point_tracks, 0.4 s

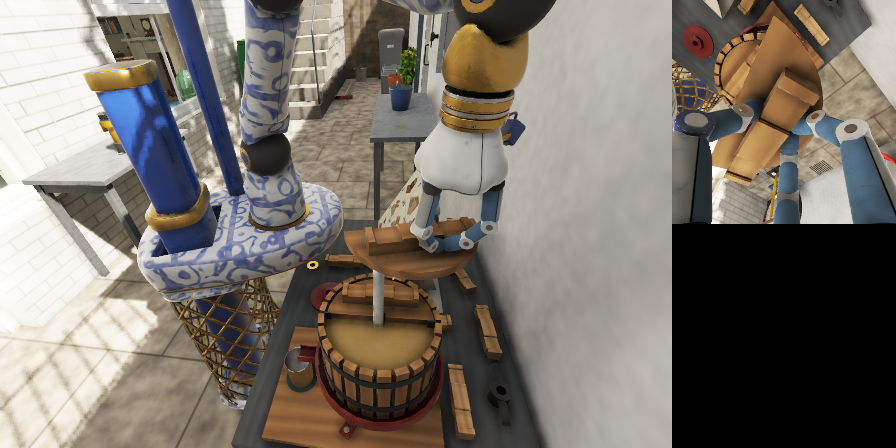R 132 17 381, 3 77 64, 10 63 -77, 20, tips 0 -29 146, 7 11 142, -7 11 142. Base. Camera 701, -8 -81 -58
0: (462.2, 148.3, 0.305)
1: (433.8, 226.3, 0.397)
2: (445.4, 247.4, 0.366)
3: (0.000, -0.029, 0.146)
4: (0.007, 0.011, 0.142)
5: (-0.007, 0.011, 0.142)
base: (0.000, 0.000, 0.000)

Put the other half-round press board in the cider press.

0: (431.4, 224.8, 0.299)
1: (412.4, 291.0, 0.385)
2: (415.4, 307.6, 0.366)
3: (0.000, 0.005, 0.127)
4: (0.007, -0.012, 0.136)
5: (-0.006, -0.012, 0.134)
